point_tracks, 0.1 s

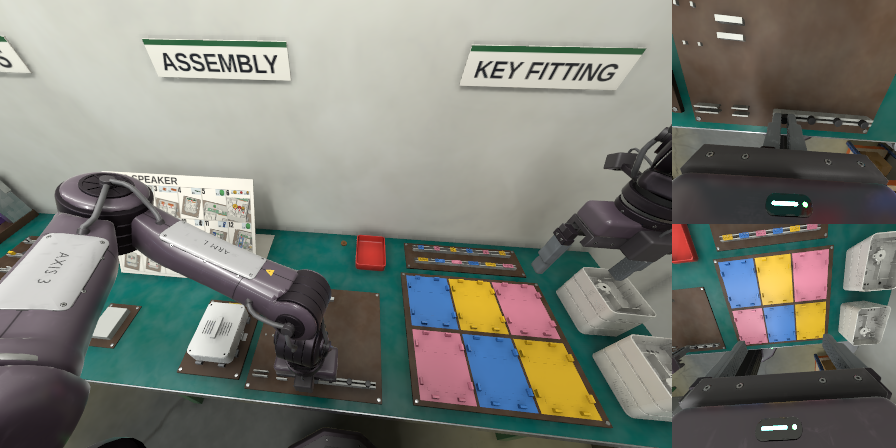R 393 71 408, 0 70 71, 99 8 -8, 110. L -52 324 540, 1 71 71, 100 6 -7, 8. Base. Camera 646, 0 -70 -71
0: (643.4, 212.4, 0.323)
1: (536.4, 263.5, 0.413)
2: (622.6, 270.8, 0.403)
10: (305.5, 356.4, 0.455)
11: (317.1, 375.9, 0.539)
12: (303.9, 374.5, 0.541)
base: (0.000, 0.000, 0.000)

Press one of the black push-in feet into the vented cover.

0: (643.5, 212.3, 0.323)
1: (536.5, 263.5, 0.413)
2: (622.9, 270.8, 0.403)
10: (304.2, 352.9, 0.442)
11: (314.4, 373.1, 0.527)
12: (304.9, 372.1, 0.528)
